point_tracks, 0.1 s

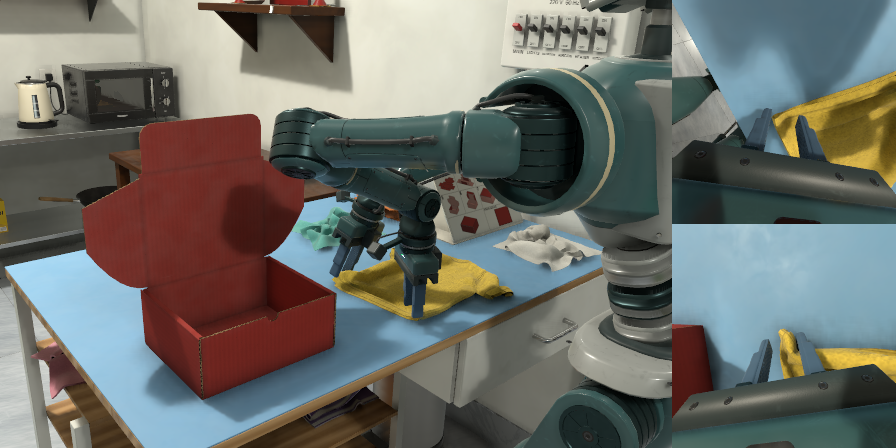R 13 97 1319, -37 87 33, 59 -5 81, 35. L 146 153 1172, 0 92 40, -23 -39 89, 35. Base. Camera 570, 3 -94 -33
0: (362.8, 219.3, 1.280)
1: (333.2, 269.8, 1.296)
2: (348.4, 267.0, 1.341)
10: (415.4, 246.9, 1.124)
11: (407.6, 296.9, 1.196)
12: (417.3, 311.5, 1.148)
base: (0.000, 0.000, 0.000)

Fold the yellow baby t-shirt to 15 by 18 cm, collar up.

0: (359.9, 203.3, 1.271)
1: (330.2, 254.4, 1.288)
2: (345.6, 252.1, 1.332)
10: (413.2, 231.3, 1.105)
11: (406.6, 283.0, 1.177)
12: (414.7, 297.4, 1.128)
